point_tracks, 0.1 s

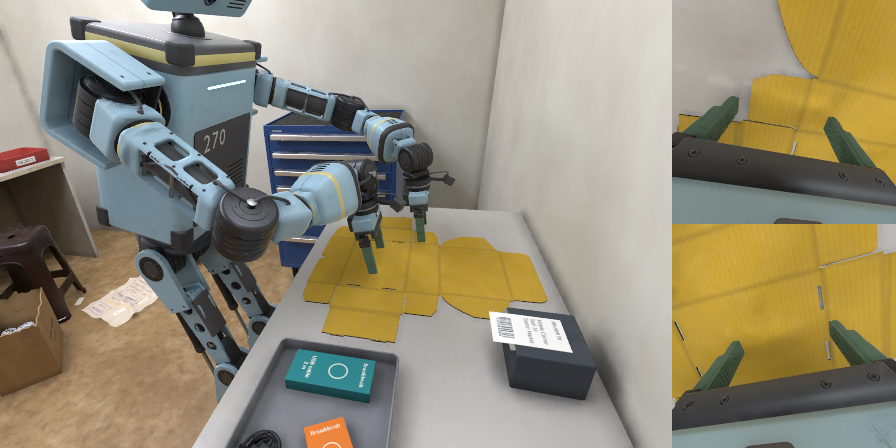R 98 77 892, 25 89 38, -25 44 -87, 110. L 248 13 1052, 17 92 36, -25 39 -89, 110. Base. Camera 518, -5 -90 -44
0: (364.5, 209.8, 0.847)
1: (379.0, 241.6, 0.949)
2: (370.9, 268.9, 0.836)
10: (417.4, 187.9, 1.009)
11: (420.2, 237.3, 0.994)
12: (422.0, 219.0, 1.109)
base: (0.000, 0.000, 0.000)

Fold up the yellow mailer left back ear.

0: (364.6, 219.3, 0.866)
1: (378.9, 249.3, 0.968)
2: (371.1, 277.1, 0.855)
10: (417.4, 194.1, 1.016)
11: (419.9, 243.3, 1.001)
12: (421.8, 224.4, 1.116)
